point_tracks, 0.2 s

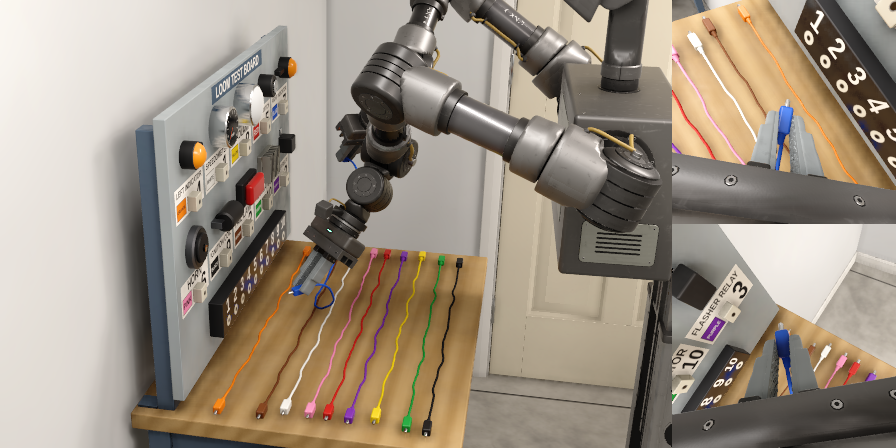R 20 -146 1997, -43 49 76, 83 -10 54, 13. L -58 109 1706, -57 82 1, -56 -39 73, 13. Base. Camera 890, 0 -92 -39
0: (371.0, 121.0, 1.907)
1: (338.2, 154.2, 1.988)
2: (351.2, 153.3, 2.006)
10: (340.8, 228.9, 1.705)
11: (297.9, 279.8, 1.718)
12: (307.6, 287.8, 1.694)
base: (0.000, 0.000, 0.000)

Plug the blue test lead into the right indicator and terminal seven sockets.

0: (376.0, 90.1, 1.901)
1: (339.0, 127.2, 1.968)
2: (345.2, 126.3, 1.983)
10: (350.8, 219.3, 1.748)
11: (307.7, 264.5, 1.778)
12: (310.8, 270.0, 1.762)
